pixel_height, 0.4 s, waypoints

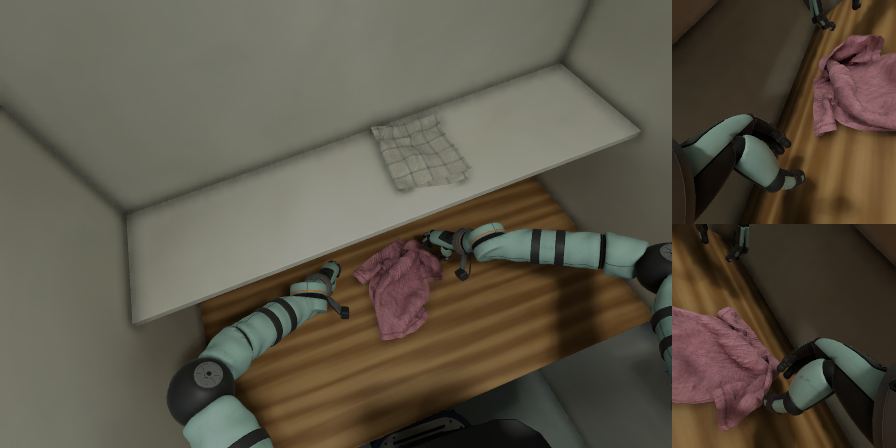R 167 886 432, -5 100 3, -69 -5 72, 34, tips 12 16 105, 18 62 105, 3 62 105. L -105 889 360, -4 100 7, -27 6 -96, 34, tips 13 -16 104, 18 -62 105, 3 -62 105. Base. Camera 1003, -9 85 52, 99 11 0

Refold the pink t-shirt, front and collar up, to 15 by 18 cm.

R441270051496534503501t500500500i500500500m500500500 L358271045505530514501t500500500i500500500m500500500 B500500500
